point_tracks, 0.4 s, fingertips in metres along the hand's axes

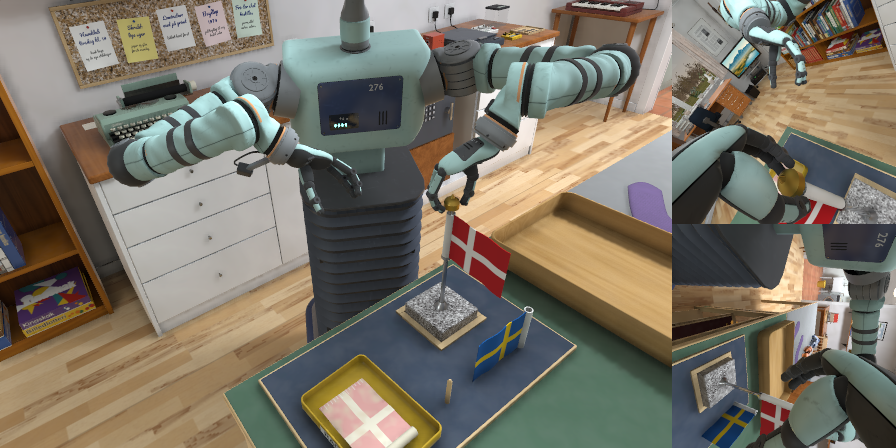R 2 -42 778, 49 87 -4, 73 -38 57, 70, tips 13 -2 105, 17 81 106, 3 81 105. L 192 -37 741, 6 82 57, 96 -20 18, 31, tips 12 -18 104, 20 -61 105, 6 -61 105. Base. Camera 689, -6 -82 -57
0: (302.5, 138.8, 0.783)
1: (316.4, 208.1, 0.753)
2: (354.3, 189.9, 0.804)
3 thumb: (0.013, -0.002, 0.105)
4 index: (0.017, 0.081, 0.106)
5 middle: (0.003, 0.081, 0.105)
10: (457.9, 133.2, 0.673)
11: (464.9, 197.9, 0.746)
12: (436.9, 203.8, 0.737)
13 thumb: (0.012, -0.018, 0.104)
14 index: (0.020, -0.061, 0.105)
15 middle: (0.006, -0.061, 0.105)
base: (0.000, 0.000, 0.000)

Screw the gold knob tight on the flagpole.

0: (302.5, 138.8, 0.783)
1: (316.5, 208.0, 0.753)
2: (354.1, 190.0, 0.804)
4 index: (0.017, 0.081, 0.105)
10: (457.7, 133.2, 0.673)
11: (462.0, 198.5, 0.745)
12: (439.6, 203.2, 0.738)
13 thumb: (0.012, -0.023, 0.104)
14 index: (0.020, -0.056, 0.105)
15 middle: (0.006, -0.056, 0.105)
